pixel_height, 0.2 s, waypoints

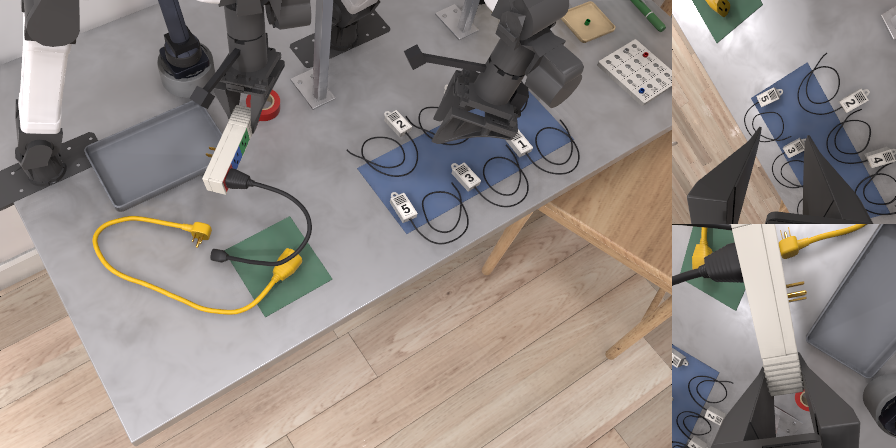R -97 904 659, 4 97 -22, -96 10 28, 32. L 209 870 642, -24 95 -19, 16 23 96, 52. Camera 1025, 5 88 47, 100 -6 0

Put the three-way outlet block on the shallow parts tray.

R225115119504514499490 L438125155500501500500
